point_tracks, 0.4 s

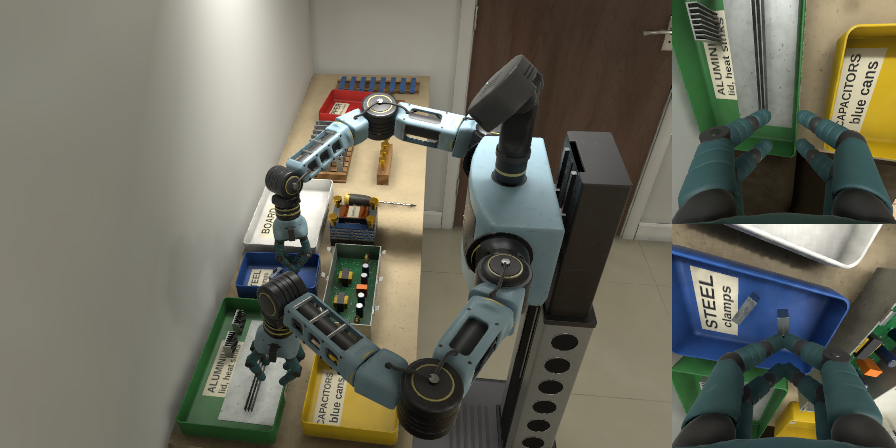R -102 98 1448, 8 88 46, 99 -14 10, 0, tips 19 -5 129, 19 5 130, -19 4 130, -19 -4 129. L -121 289 1158, -13 75 65, 98 19 -2, 26, tips 18 21 131, 19 -21 131, -19 -21 131, -19 21 131. Base. Camera 1069, -5 -77 -64
0: (288.1, 219.5, 1.393)
1: (289.7, 263.0, 1.447)
2: (297.7, 261.9, 1.449)
3: (0.019, -0.005, 0.129)
4: (0.019, 0.005, 0.130)
5: (-0.019, 0.004, 0.130)
6: (-0.019, -0.004, 0.129)
10: (277.6, 330.7, 1.080)
11: (285.0, 371.1, 1.157)
12: (262.3, 366.5, 1.158)
13: (0.018, 0.021, 0.131)
14: (0.019, -0.021, 0.131)
15: (-0.019, -0.021, 0.131)
16: (-0.019, 0.021, 0.131)
base: (0.000, 0.000, 0.000)

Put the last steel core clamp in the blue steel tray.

0: (289.5, 229.1, 1.412)
1: (290.9, 271.7, 1.467)
2: (298.8, 270.6, 1.469)
3: (0.019, 0.006, 0.124)
4: (0.019, -0.013, 0.120)
5: (-0.019, -0.014, 0.120)
6: (-0.019, 0.013, 0.120)
10: (277.6, 330.5, 1.080)
11: (284.9, 371.0, 1.157)
12: (262.3, 366.5, 1.158)
